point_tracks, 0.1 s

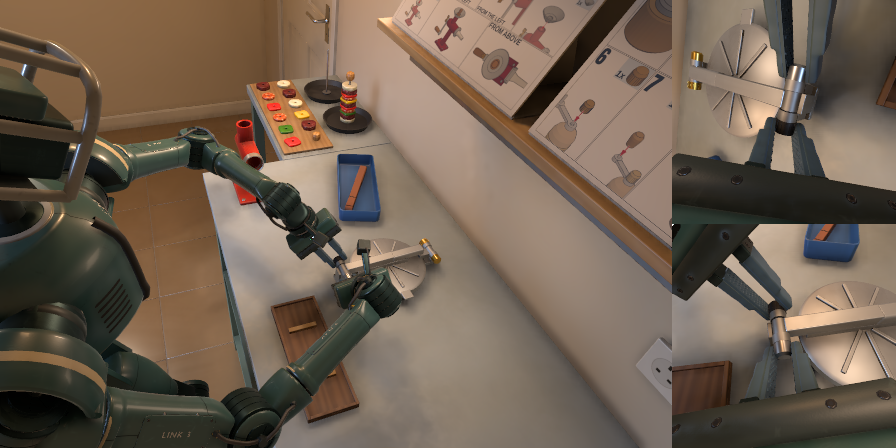R 31 126 1046, -23 -1 97, 92 -32 21, 19. L 1 79 1091, 53 60 60, -80 59 11, 21. Base. Camera 841, 5 -75 -66
0: (364.8, 288.1, 0.929)
1: (340.9, 283.2, 1.041)
2: (356.9, 277.0, 1.050)
10: (306.0, 226.1, 1.020)
11: (328.6, 262.6, 1.094)
12: (342.7, 252.2, 1.089)
base: (0.000, 0.000, 0.000)

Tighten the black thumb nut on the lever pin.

0: (364.8, 288.0, 0.929)
1: (344.8, 281.5, 1.044)
2: (353.3, 278.2, 1.048)
10: (303.3, 228.2, 1.022)
11: (332.5, 259.7, 1.094)
12: (339.3, 254.2, 1.090)
